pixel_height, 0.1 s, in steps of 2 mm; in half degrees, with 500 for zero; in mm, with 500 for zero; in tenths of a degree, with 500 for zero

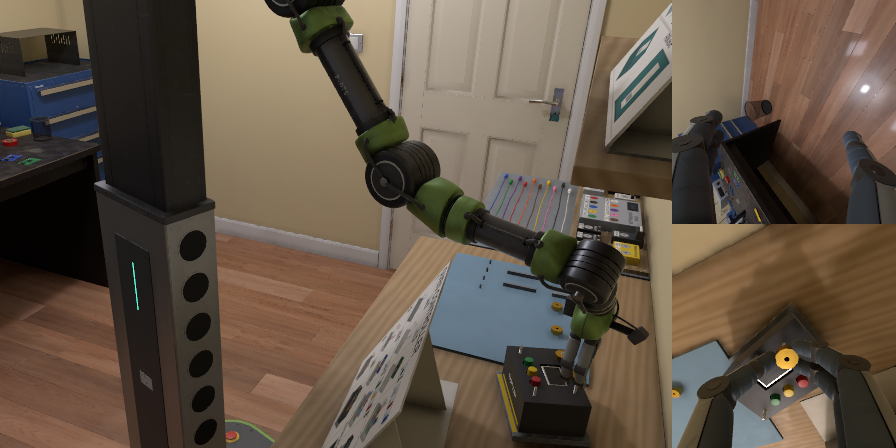R 435 648 857, 0 100 0, -64 0 -77, 15, tips 0 -15 144, 12 17 146, -12 16 146. L -614 702 1833, 5 74 67, -12 67 -73, 126, tips 0 75 145, 12 -74 147, -12 -74 147. Base. Camera 1620, 1 41 91, 100 -3 0

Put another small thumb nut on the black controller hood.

R578374483500500500486t500508497i500493497m500493497 L133183459500500500500
